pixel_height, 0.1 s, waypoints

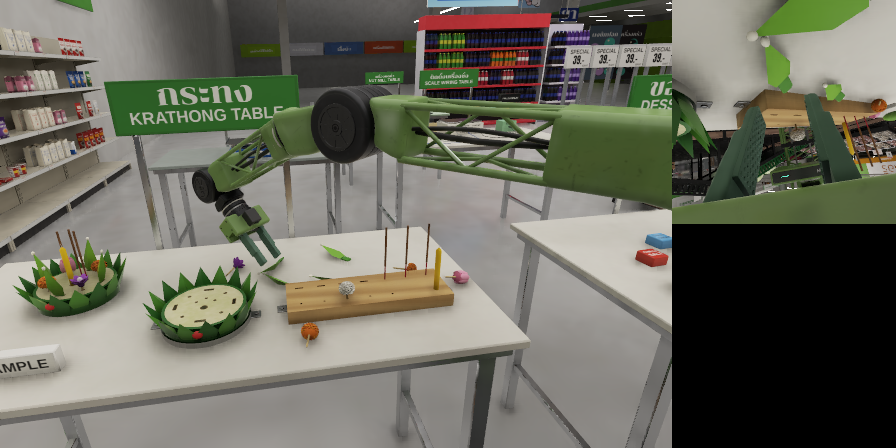R -173 431 872, 57 72 -40, 57 0 82, 38. Base. Camera 490, -1 36 93, 100 3 0

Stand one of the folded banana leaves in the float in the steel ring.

R275269035500501500500 B500500500
